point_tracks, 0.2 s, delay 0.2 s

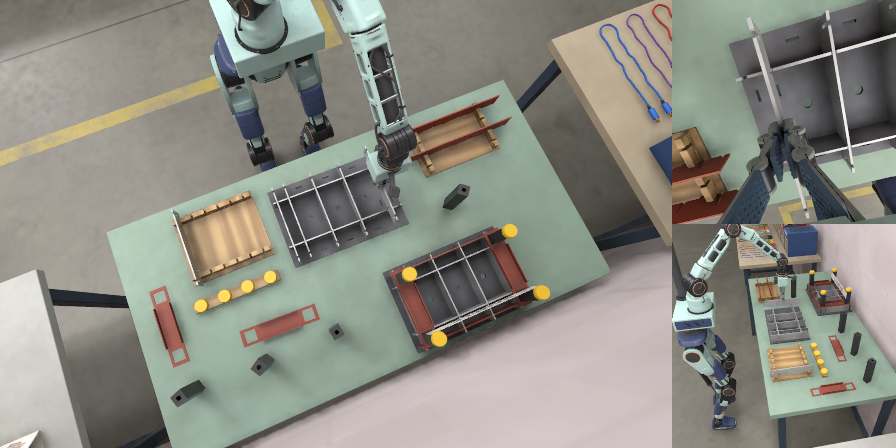R 128 -118 1156, -2 22 98, -93 36 -9, 3. Base. Camera 2031, 2 -22 -98
0: (385.8, 166.4, 1.038)
1: (383.8, 180.0, 1.157)
2: (376.2, 182.9, 1.154)
base: (0.000, 0.000, 0.000)

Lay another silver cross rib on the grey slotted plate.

0: (385.0, 168.3, 1.052)
1: (382.6, 181.8, 1.170)
2: (376.2, 184.2, 1.168)
